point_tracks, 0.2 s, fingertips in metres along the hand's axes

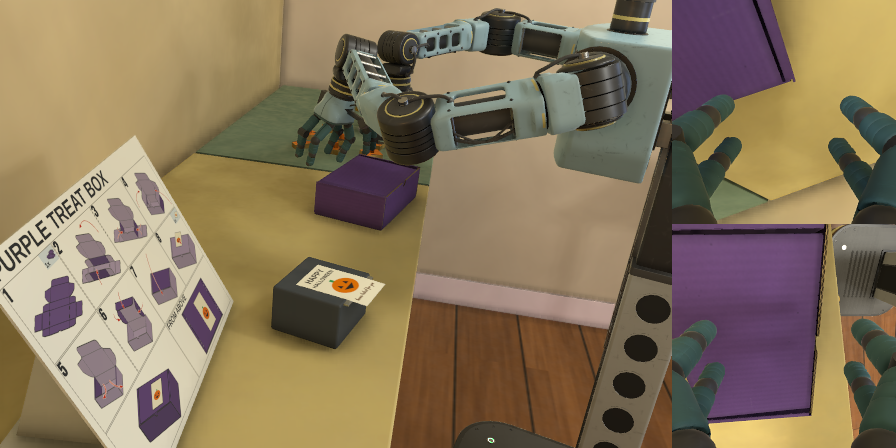R 126 -163 1464, -2 93 37, 91 17 -38, 97, tips 19 -56 131, 19 56 131, -19 57 131, -19 -57 131. L -32 -148 1396, -32 83 45, -66 15 -74, 75, tips 19 48 131, 19 -44 132, -19 -42 131, -19 45 132. Base. Camera 1406, 8 -91 -40
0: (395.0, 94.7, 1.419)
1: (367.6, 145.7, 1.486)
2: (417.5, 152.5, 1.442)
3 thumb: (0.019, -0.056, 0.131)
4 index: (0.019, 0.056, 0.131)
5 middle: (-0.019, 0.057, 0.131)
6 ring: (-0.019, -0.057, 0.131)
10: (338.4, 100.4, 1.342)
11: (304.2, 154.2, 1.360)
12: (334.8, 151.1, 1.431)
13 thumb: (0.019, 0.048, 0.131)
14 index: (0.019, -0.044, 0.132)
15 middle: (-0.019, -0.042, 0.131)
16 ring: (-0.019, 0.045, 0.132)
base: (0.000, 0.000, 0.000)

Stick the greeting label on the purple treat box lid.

0: (394.9, 94.7, 1.420)
1: (367.4, 145.7, 1.487)
2: (417.5, 152.5, 1.443)
3 thumb: (0.019, -0.057, 0.131)
4 index: (0.019, 0.057, 0.131)
10: (338.4, 100.8, 1.340)
11: (307.2, 154.3, 1.365)
12: (332.3, 152.2, 1.421)
13 thumb: (0.019, 0.036, 0.131)
14 index: (0.019, -0.033, 0.132)
15 middle: (-0.019, -0.031, 0.131)
16 ring: (-0.019, 0.035, 0.132)
